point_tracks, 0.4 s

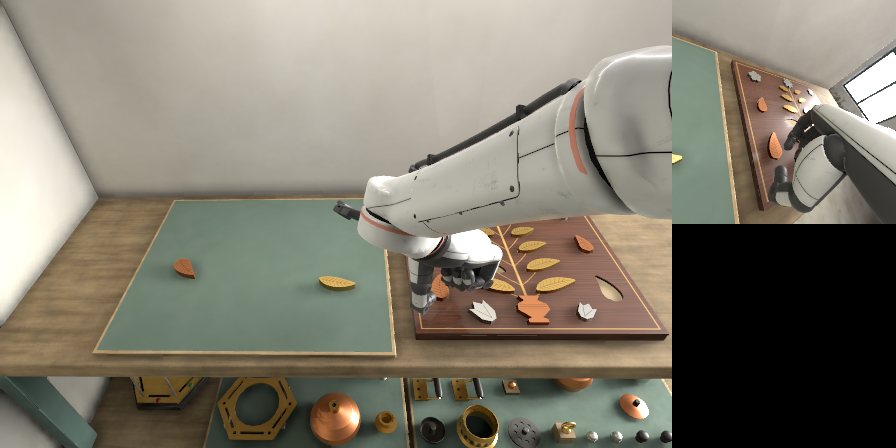R 178 120 716, 9 79 60, 72 -47 51, 19, tips 24 38 154, 25 94 156, 9 62 102, -14 58 89, -30 55 80. Base. Camera 605, -4 -76 -65
0: (443.9, 239.0, 0.644)
1: (432.8, 299.6, 0.706)
2: (446.2, 287.0, 0.726)
3: (0.024, 0.038, 0.154)
4: (0.025, 0.094, 0.156)
5: (0.009, 0.062, 0.102)
6: (-0.014, 0.058, 0.089)
7: (-0.030, 0.055, 0.080)
base: (0.000, 0.000, 0.000)

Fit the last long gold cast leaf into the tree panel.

0: (372.9, 228.1, 0.669)
1: (368.6, 287.2, 0.732)
2: (377.1, 273.1, 0.757)
5: (0.009, 0.062, 0.105)
6: (-0.014, 0.057, 0.093)
7: (-0.030, 0.056, 0.084)
